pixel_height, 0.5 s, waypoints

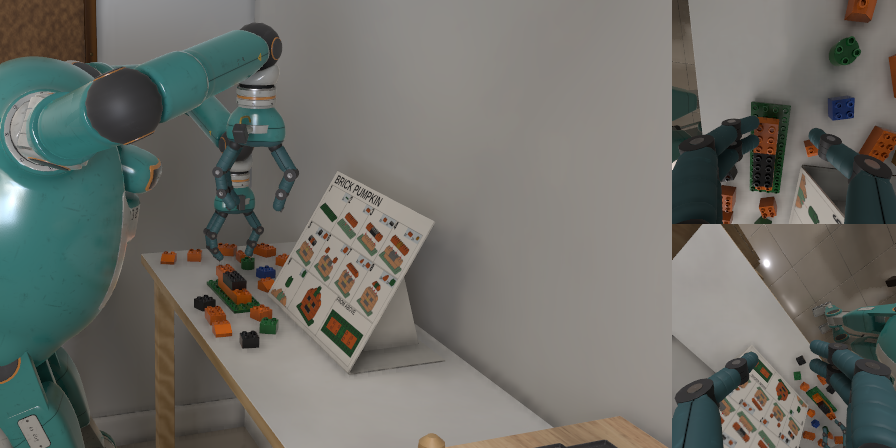R -111 355 1441, 1 100 1, -98 1 20, 56, tips 0 -37 146, 12 36 147, -12 36 147. L -198 606 1984, -2 100 -1, 89 2 46, 54, tips 0 36 145, 12 -35 147, -12 -35 146. Base. Camera 681, 1 26 97, 100 -4 0

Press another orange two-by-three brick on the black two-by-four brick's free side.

R254199325t500500500i500500500m500500501 L257236056501468499501t500500500i500500500m500500500 B500500500
